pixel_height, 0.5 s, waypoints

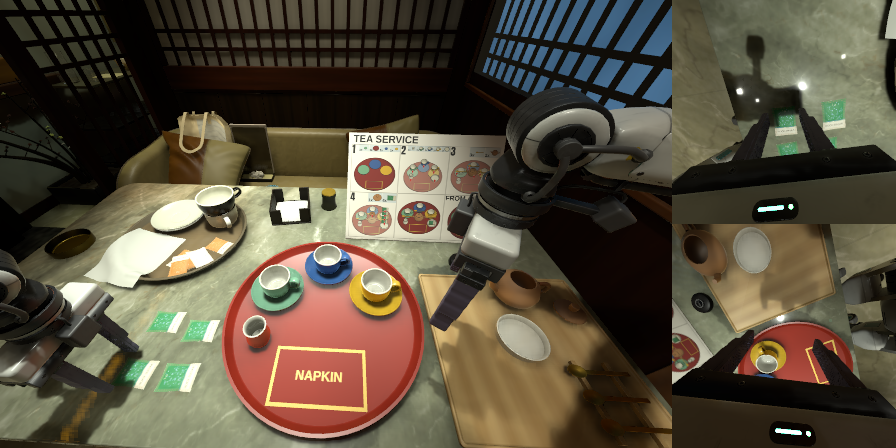R 185 339 224, -4 100 2, -55 0 -84, 110. L -397 481 162, 0 100 1, 5 -1 100, 55. Base. Camera 515, 0 66 75, 100 0 0

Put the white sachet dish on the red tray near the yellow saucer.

R530295162498524497500 L115365034500500500500 B500500500
